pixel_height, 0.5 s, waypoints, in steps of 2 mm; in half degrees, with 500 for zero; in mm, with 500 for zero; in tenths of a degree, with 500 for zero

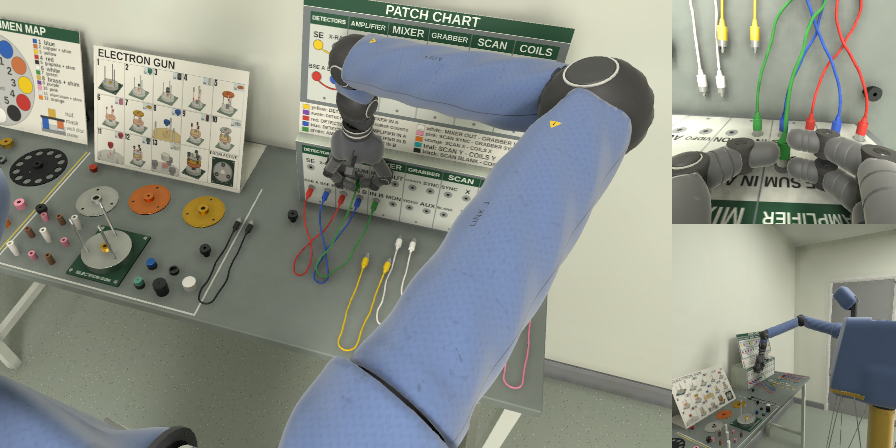R 48 864 874, 4 99 16, -96 -1 29, 6, tips 0 -15 159, 15 12 160, -15 14 160. Base. Camera 1843, 0 75 66, 100 0 0

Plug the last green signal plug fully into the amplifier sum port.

R351188489501500502508t500496500i500505500m500503500 B500500500
